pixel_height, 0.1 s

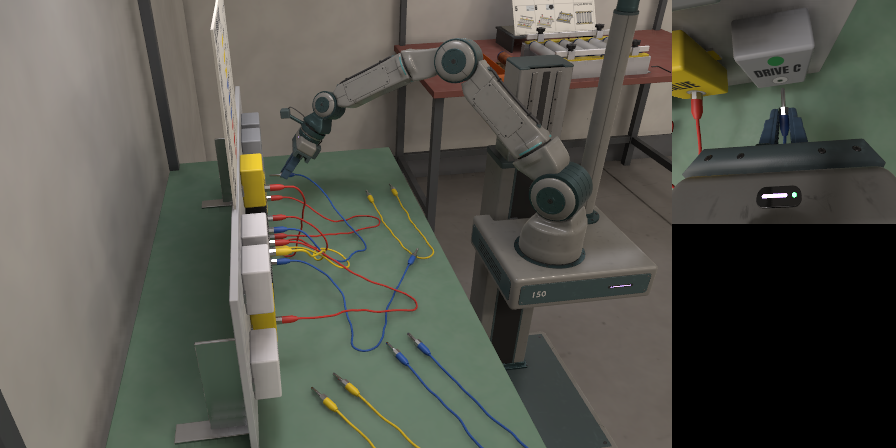R -155 722 1466, -56 83 -5, -8 1 100, 13. Base. Camera 821, -1 52 85, 100 2 0

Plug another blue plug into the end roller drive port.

R283172098500492500487
